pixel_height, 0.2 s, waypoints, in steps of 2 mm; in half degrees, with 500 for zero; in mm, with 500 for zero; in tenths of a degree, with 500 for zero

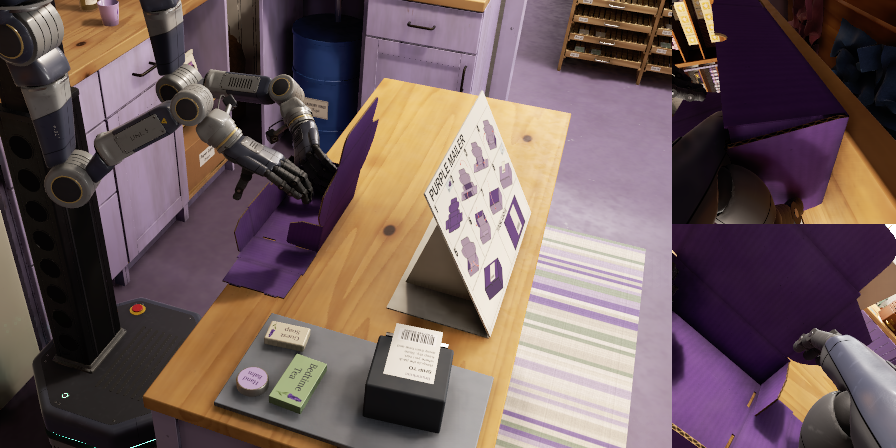R -89 807 1192, 19 98 -10, 95 -21 -23, 96, tips 13 -28 114, 21 122 114, 4 123 115, -13 123 111, -28 116 93. L 30 873 1365, 77 56 -29, 35 1 94, 31, tips 13 -27 123, 20 -77 125, 3 -70 125, -12 -68 122, -27 -70 109. Base. Camera 1810, 2 59 81, 100 -4 0

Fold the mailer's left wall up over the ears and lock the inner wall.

R274199498505512501500t502498499i500500500m500499500r500500500l499502498 L333185462501500501486t502491498i501508499m500504499r500500500l500501500 B500500500
